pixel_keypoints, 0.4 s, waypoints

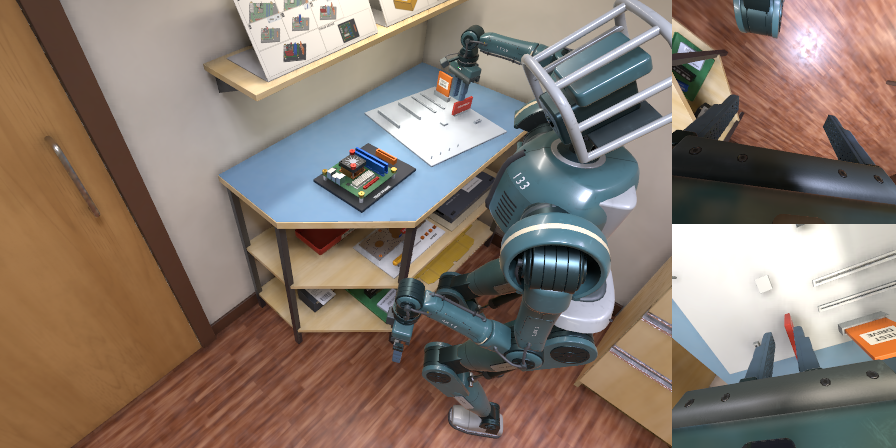R 445 -467 1515, 0 68 73, -45 -66 61, 26. L 175 305 1117, 2 68 73, -31 70 -65, 110. Base. Camera 1697, -2 -68 -73

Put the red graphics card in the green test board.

R634258519632309518623300517 L569633500
